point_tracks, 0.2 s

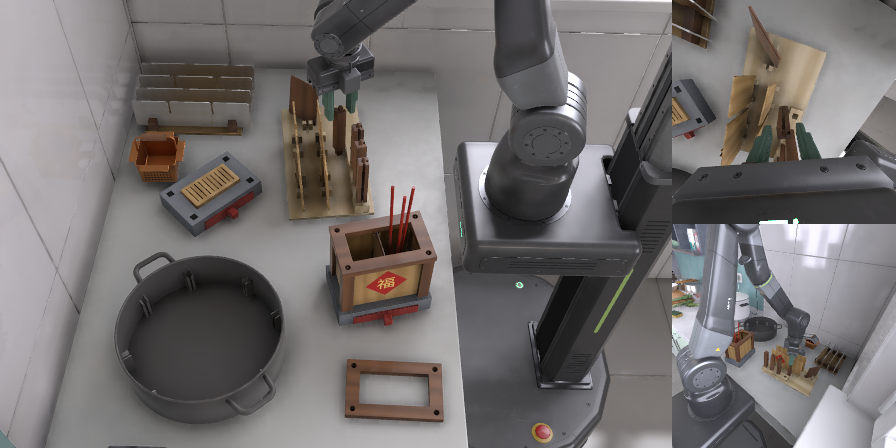R 7 -211 1377, -1 61 79, 89 -36 29, 33. Camera 1893, 1 -61 -79
0: (340.0, 57.0, 1.282)
1: (325.9, 112.8, 1.370)
2: (351.7, 103.7, 1.385)

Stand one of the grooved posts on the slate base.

0: (339.2, 62.4, 1.292)
1: (325.2, 117.4, 1.380)
2: (350.8, 108.3, 1.395)
